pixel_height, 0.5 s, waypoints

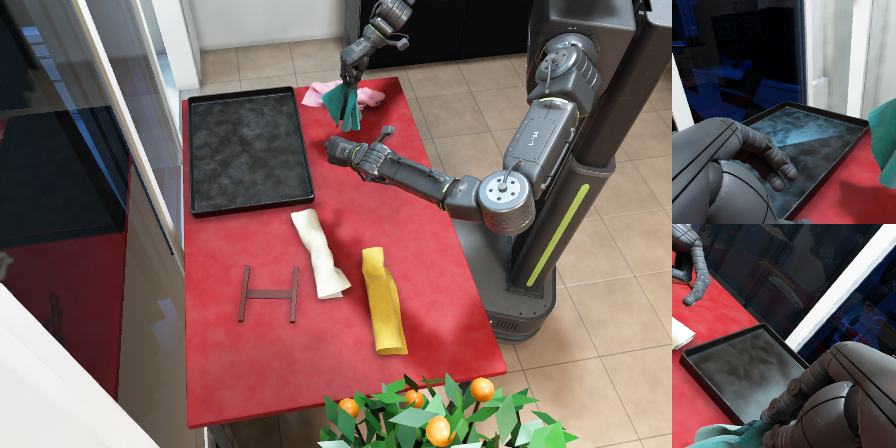R 48 934 1139, -10 98 -17, -90 -17 -40, 0, tips 10 30 106, 20 40 105, 8 43 107, -9 36 47, -18 35 43. L 28 976 943, 10 78 62, 93 15 -34, 30, tips 13 -18 104, 20 -61 105, 5 -61 105, -8 -34 55, -18 -33 50. Base. Camera 1161, 1 81 59, 100 -1 0

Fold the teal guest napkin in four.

R348082228497519500500t504518494i499497498m497491495r500500500l501499501 L350154177508484500500t500500500i500500500m500499500r500500499l501500499
